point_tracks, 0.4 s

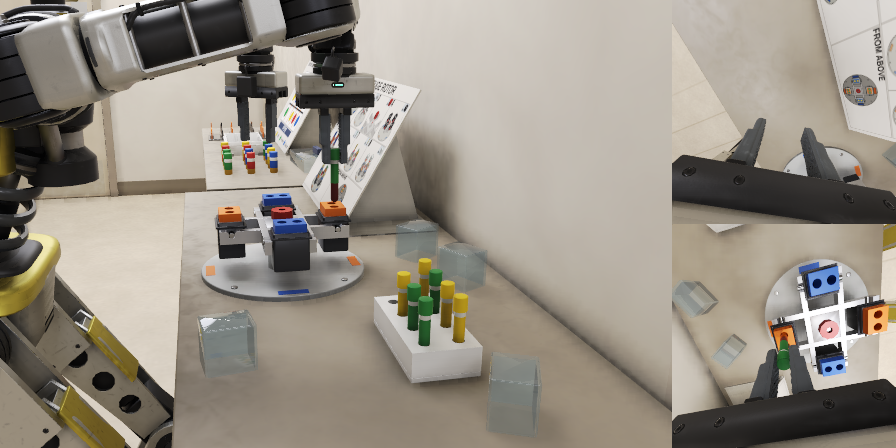R -2 -104 1017, 0 96 27, -98 5 -19, 15. L -151 -171 1292, 0 96 28, 91 11 -39, 46. Base. Camera 367, 0 -96 -28
0: (333.6, 73.4, 0.984)
1: (344.7, 154.0, 1.021)
2: (322.3, 154.7, 1.014)
10: (254.8, 70.5, 1.259)
11: (271.8, 135.4, 1.280)
12: (242.1, 133.3, 1.305)
base: (0.000, 0.000, 0.000)

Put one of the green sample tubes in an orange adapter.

0: (333.2, 76.1, 0.986)
1: (339.6, 156.5, 1.021)
2: (326.6, 157.0, 1.017)
10: (254.7, 70.6, 1.259)
11: (271.7, 135.5, 1.280)
12: (242.0, 133.4, 1.305)
